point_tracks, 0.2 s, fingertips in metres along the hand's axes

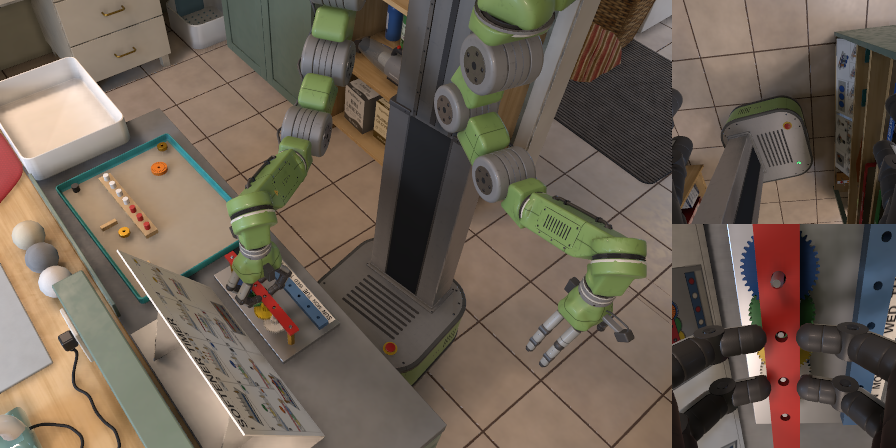R -158 141 1255, -4 64 77, 79 -45 41, 16, tips 19 -17 130, 18 15 130, -18 16 130, -18 -17 131. L 442 213 1146, -2 63 78, -86 38 -34, 126, tips 18 74 147, 18 -74 147, -18 -74 147, -18 74 147. Base. Camera 1135, 2 -63 -77
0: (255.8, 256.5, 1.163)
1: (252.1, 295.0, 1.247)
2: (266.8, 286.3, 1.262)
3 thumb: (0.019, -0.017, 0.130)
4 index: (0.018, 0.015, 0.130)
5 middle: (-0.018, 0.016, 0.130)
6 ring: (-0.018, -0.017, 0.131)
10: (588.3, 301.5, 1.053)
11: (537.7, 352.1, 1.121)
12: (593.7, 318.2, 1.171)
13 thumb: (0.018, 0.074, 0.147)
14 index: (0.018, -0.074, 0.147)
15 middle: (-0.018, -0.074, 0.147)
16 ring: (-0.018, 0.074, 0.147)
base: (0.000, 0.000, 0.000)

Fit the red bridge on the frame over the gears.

0: (256.1, 258.3, 1.167)
1: (255.4, 294.8, 1.255)
2: (264.1, 289.6, 1.264)
3 thumb: (0.019, -0.013, 0.128)
4 index: (0.018, 0.007, 0.126)
5 middle: (-0.018, 0.008, 0.126)
6 ring: (-0.018, -0.006, 0.125)
10: (588.3, 301.4, 1.053)
11: (537.6, 352.0, 1.121)
12: (593.6, 318.1, 1.171)
